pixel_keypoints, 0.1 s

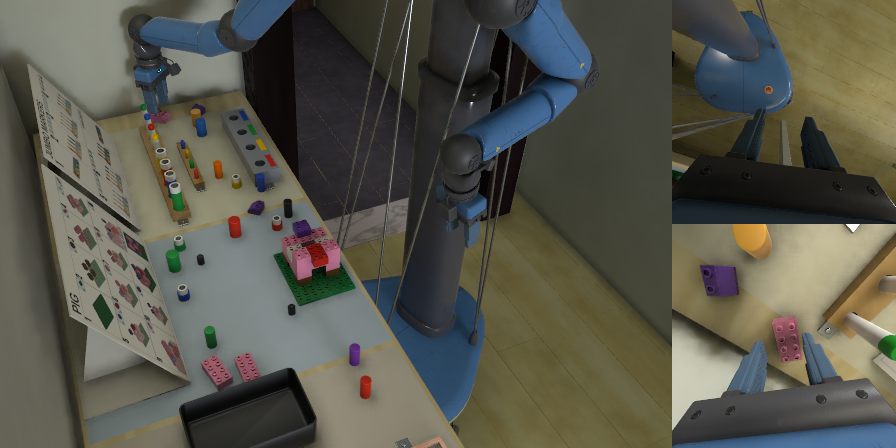R -497 -336 1889, 0 75 67, -34 63 -70, 46. L 261 18 1405, 15 66 74, 58 55 -60, 46. Base. Camera 1056, 0 -75 -67

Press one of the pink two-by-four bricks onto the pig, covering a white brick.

R314266501 L623452500 B500500500
